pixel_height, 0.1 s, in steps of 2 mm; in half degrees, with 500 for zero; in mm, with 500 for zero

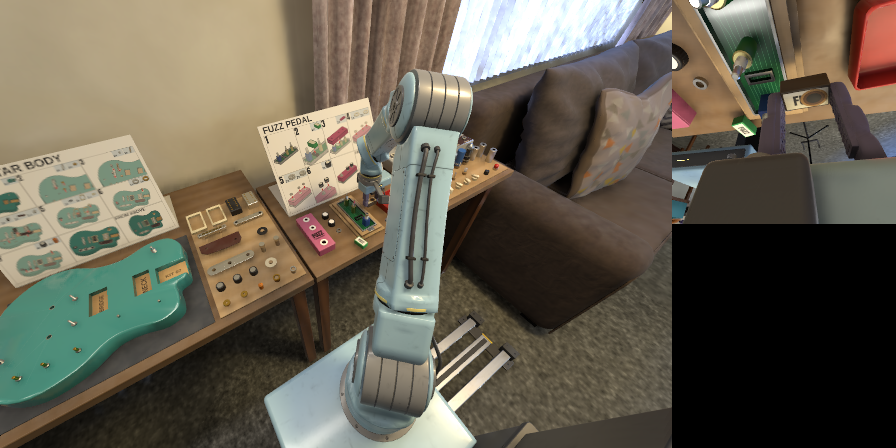R 101 574 634, 0 100 -1, 83 1 55, 37. Camera 1447, 0 73 68, 100 0 0

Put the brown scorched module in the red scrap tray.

R377196434500498500492
